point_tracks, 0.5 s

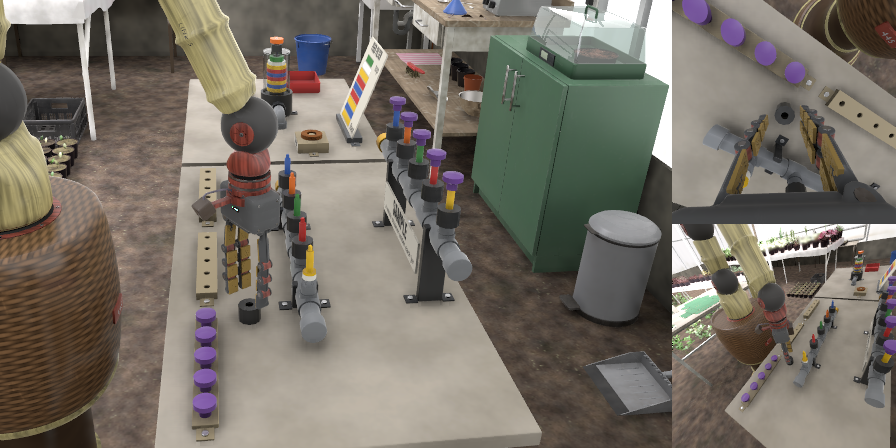R -139 102 1171, -5 88 47, -67 -38 64, 52. Camera 697, 4 -89 -46
0: (248.7, 220.6, 1.115)
1: (262.3, 296.1, 1.148)
2: (236.0, 276.7, 1.194)

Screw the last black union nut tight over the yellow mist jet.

0: (248.0, 230.3, 1.125)
1: (262.3, 304.9, 1.158)
2: (236.0, 285.9, 1.204)
